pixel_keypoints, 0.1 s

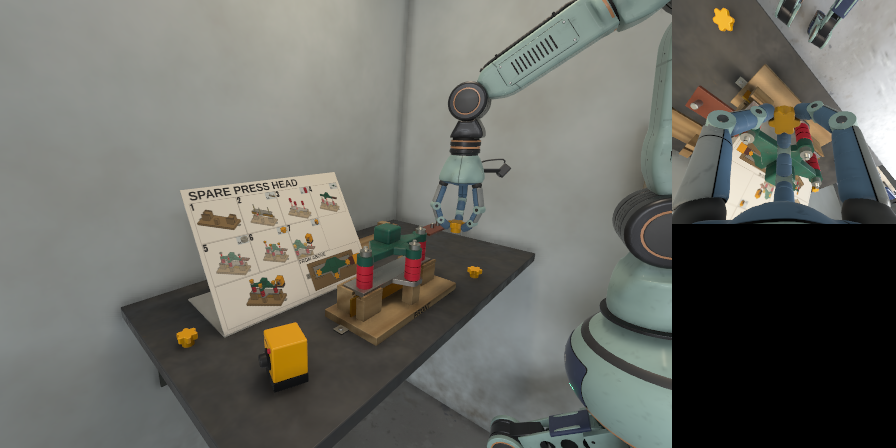R 268 -3 728, 0 96 28, -47 25 -85, 27, tips 0 -21 146, 18 11 146, -19 11 146. Base. Camera 391, 1 -96 -29

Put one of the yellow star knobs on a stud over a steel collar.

R616408481610488475612494487t500525486i467480475m533481477 B500500500
